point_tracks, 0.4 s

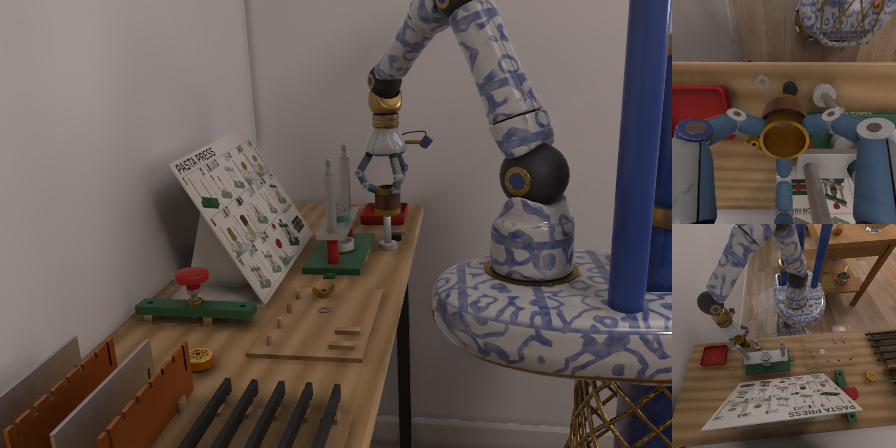R 117 -73 1487, 4 96 29, -65 24 -72, 42, tips 0 -29 133, 26 14 134, -25 14 133. Base. Camera 1273, -5 -96 -29
0: (385.0, 138.9, 1.453)
1: (394.1, 188.3, 1.509)
2: (377.9, 193.9, 1.465)
3: (0.000, -0.029, 0.133)
4: (0.026, 0.014, 0.134)
5: (-0.025, 0.014, 0.133)
base: (0.000, 0.000, 0.000)

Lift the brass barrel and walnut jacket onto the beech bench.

0: (374.1, 158.7, 1.506)
1: (381.3, 206.2, 1.558)
2: (369.2, 210.8, 1.525)
3: (0.000, -0.017, 0.127)
4: (0.008, 0.005, 0.123)
5: (-0.008, 0.005, 0.123)
